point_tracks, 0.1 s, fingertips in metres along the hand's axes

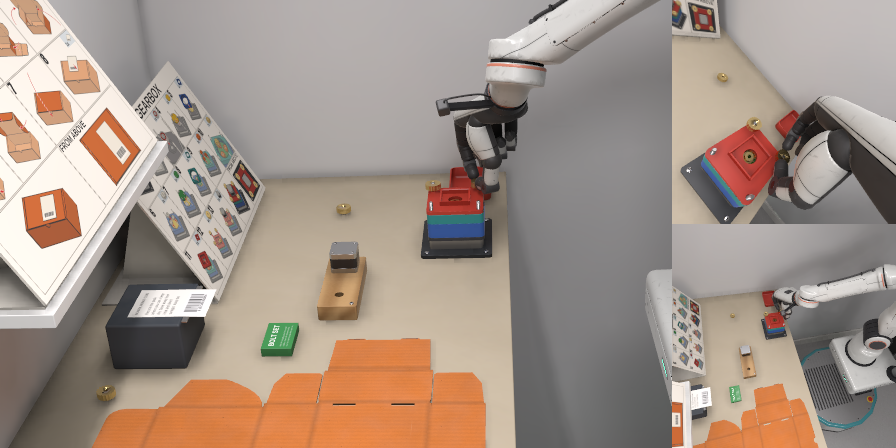R 241 -66 1876, 10 88 47, -22 -44 87, 8, tips 25 45 154, 25 87 157, 9 62 105, -14 57 93, -30 56 84. Base. Camera 1677, -9 -89 -44
0: (475.9, 118.0, 1.819)
1: (481.5, 187.4, 1.863)
2: (475.9, 180.4, 1.888)
3 thumb: (0.025, 0.045, 0.154)
4 index: (0.025, 0.087, 0.157)
5 middle: (0.009, 0.062, 0.105)
6 ring: (-0.014, 0.057, 0.093)
7 little: (-0.030, 0.056, 0.084)
base: (0.000, 0.000, 0.000)

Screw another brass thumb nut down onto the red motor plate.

0: (478.6, 117.2, 1.818)
1: (483.0, 186.4, 1.864)
2: (475.8, 179.7, 1.888)
3 thumb: (0.024, 0.046, 0.153)
4 index: (0.025, 0.085, 0.155)
6 ring: (-0.014, 0.058, 0.092)
